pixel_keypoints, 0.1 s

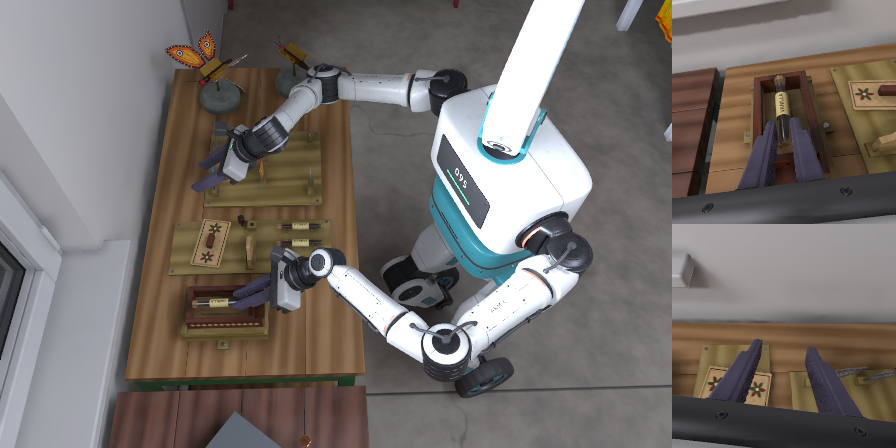R -323 -115 1407, -71 30 64, 13 -84 53, 57. L -219 172 1332, -78 36 51, -4 -84 54, 18. Base. Camera 1317, 2 -54 -84

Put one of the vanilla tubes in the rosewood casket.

R395400500 L443591511405606509404625511 B500500500
